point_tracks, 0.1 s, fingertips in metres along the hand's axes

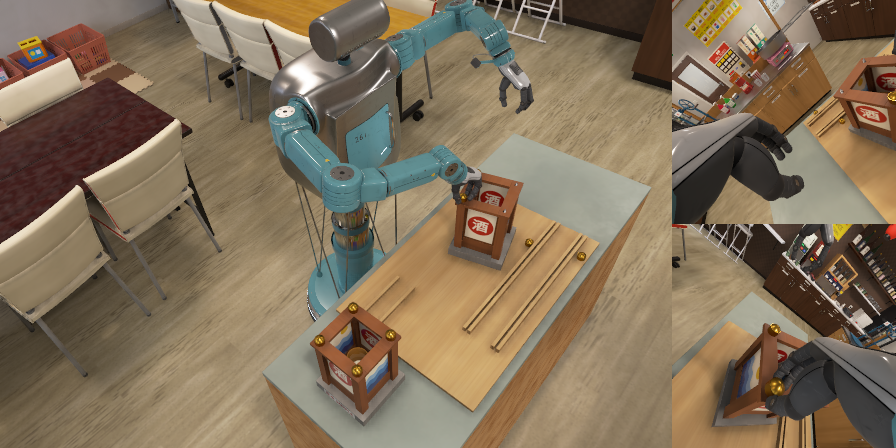R 371 -78 1466, 10 68 72, 85 -44 30, 20, tips 16 26 125, 24 63 126, 6 60 125. L 548 -367 1579, 9 69 72, -72 -45 52, 35, tips 15 -22 124, 24 -72 125, 6 -71 125. Base. Camera 2101, -10 -68 -73
0: (467.3, 164.2, 1.380)
1: (458.2, 199.0, 1.460)
2: (468.8, 193.1, 1.472)
3 thumb: (0.016, 0.026, 0.125)
4 index: (0.024, 0.063, 0.126)
5 middle: (0.006, 0.060, 0.125)
10: (517.8, 69.8, 1.493)
11: (503.4, 101.9, 1.593)
12: (519.3, 107.7, 1.565)
13 thumb: (0.015, -0.022, 0.124)
14 index: (0.024, -0.072, 0.125)
15 middle: (0.006, -0.071, 0.125)
base: (0.000, 0.000, 0.000)

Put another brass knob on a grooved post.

0: (467.1, 164.0, 1.380)
1: (457.1, 197.7, 1.464)
2: (468.9, 194.2, 1.470)
3 thumb: (0.016, 0.028, 0.125)
4 index: (0.024, 0.061, 0.125)
10: (517.7, 69.6, 1.493)
11: (503.3, 101.8, 1.593)
12: (519.2, 107.5, 1.565)
13 thumb: (0.016, -0.021, 0.124)
15 middle: (0.006, -0.072, 0.125)
